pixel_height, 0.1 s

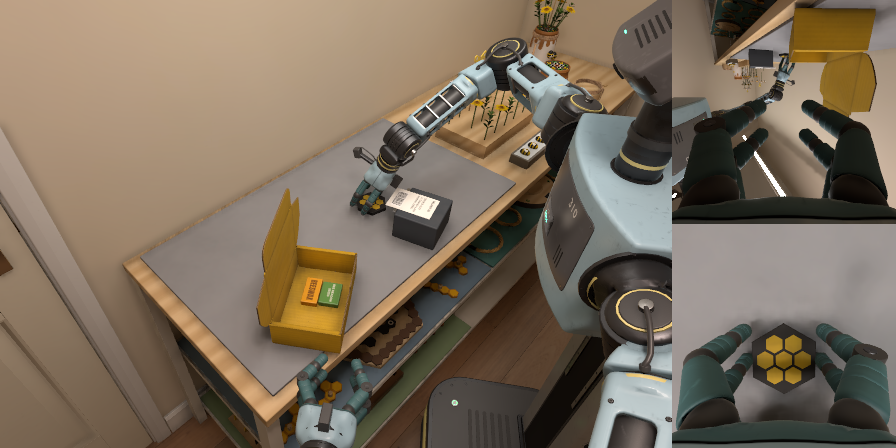R 83 816 970, -32 93 18, 49 0 87, 66, tips 19 -41 131, 19 41 131, -19 43 131, -19 -44 131. L 5 676 379, 17 17 97, -98 0 18, 36, tips 19 26 131, 19 -26 131, -19 -26 131, -19 26 131. Base. Camera 846, 0 69 73, 100 0 0

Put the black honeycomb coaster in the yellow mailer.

R365196030500500500501t500500500i500500500m500493501r500508500 L337371170t500499500i500500500m500500500r500500500 B500500500
